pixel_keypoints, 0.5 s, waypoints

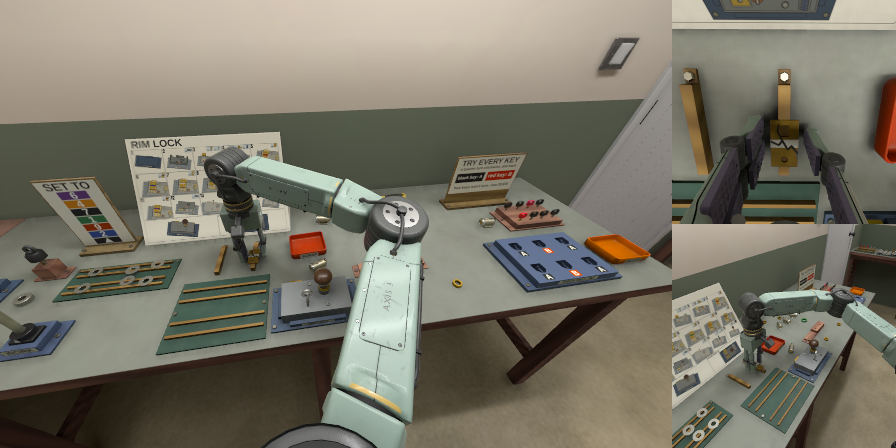R -226 74 657, 0 79 62, 99 -10 13, 41. Base. Camera 490, 0 -79 -61

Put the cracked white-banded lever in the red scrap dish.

R406486501410540504424538499 B500500500
